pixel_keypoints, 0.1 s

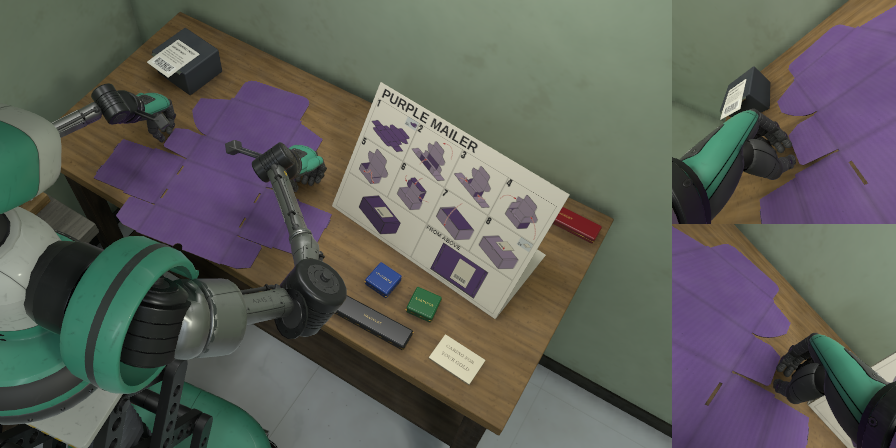R -84 -91 1574, 2 56 83, 42 -76 50, 10, tips 15 34 124, 20 60 125, 4 59 125, -12 59 122, -28 62 109. L -392 -209 1651, 0 54 84, -40 77 -49, 11, tips 16 -33 125, 21 -59 125, 4 -59 126, -12 -60 122, -28 -62 109. Base. Camera 2103, 0 -54 -84

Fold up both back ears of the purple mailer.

R454378496454441495462422497t500500500i501500500m500500500l500500500 L318306495327366497333355494t499499500i500500500m500500500
